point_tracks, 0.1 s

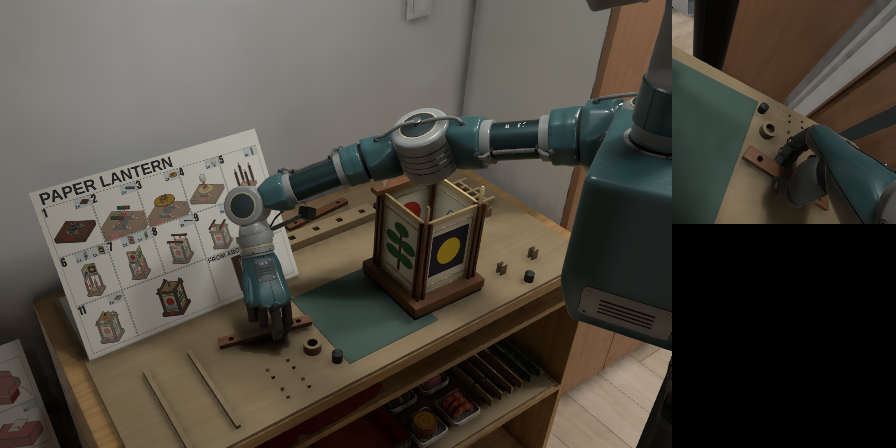R -104 181 1212, 1 81 59, 32 56 -77, 15, tips 15 31 124, 24 60 126, 6 60 125, -10 40 63, -21 39 56. Base. Camera 881, 0 -82 -58
0: (273.2, 272.7, 1.141)
1: (274.8, 317.5, 1.225)
2: (279.6, 330.5, 1.198)
3: (0.015, 0.031, 0.124)
4: (0.024, 0.060, 0.126)
5: (0.006, 0.060, 0.125)
6: (-0.010, 0.040, 0.063)
7: (-0.021, 0.039, 0.056)
base: (0.000, 0.000, 0.000)

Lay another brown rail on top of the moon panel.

0: (280.4, 252.1, 1.122)
1: (281.9, 301.7, 1.200)
2: (285.0, 309.1, 1.185)
3: (0.018, 0.053, 0.116)
4: (0.022, 0.048, 0.122)
5: (0.005, 0.049, 0.121)
6: (-0.010, 0.040, 0.060)
7: (-0.020, 0.040, 0.055)
